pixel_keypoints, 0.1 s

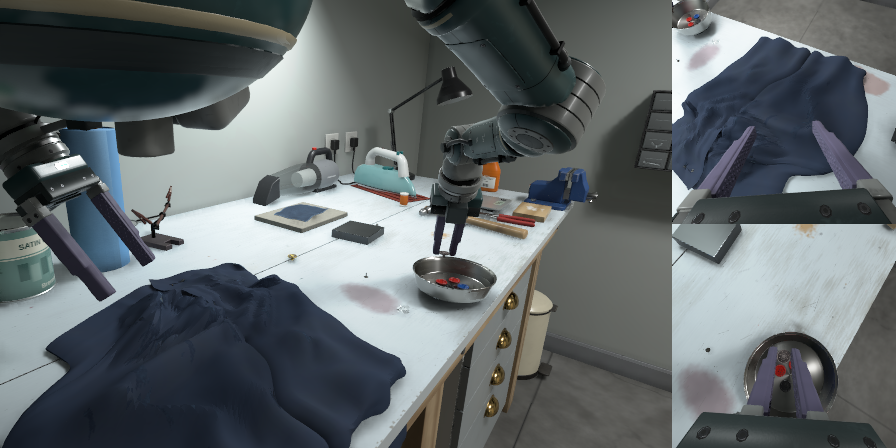R 205 45 812, 2 74 68, 99 8 -11, 19. L -242 53 489, 52 82 23, -6 31 -95, 80. Camera 352, 4 -95 -30

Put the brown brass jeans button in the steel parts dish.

R617463501601535500612536502
